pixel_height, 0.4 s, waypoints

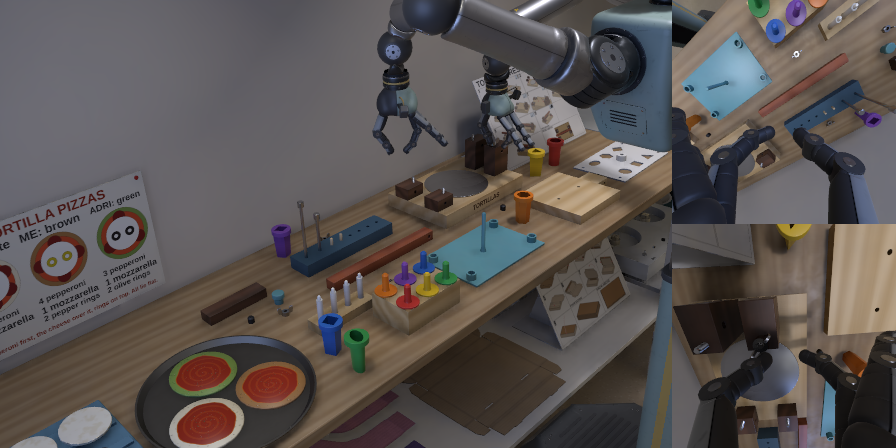R 399 791 1924, 2 100 0, 67 -2 -74, 30, tips 0 -23 144, 23 101 131, 0 25 147, -23 102 129. L 97 640 1565, 0 100 1, -100 0 -3, 20, tips 0 20 145, 23 -103 129, 0 -18 147, -23 -100 131. Base. Camera 949, -4 47 88, 100 8 0

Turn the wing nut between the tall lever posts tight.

R497137157500500500506t500494501i500503497m500500500r500500500 L398146308500500500500t500500500i500500501m500500500r500496496
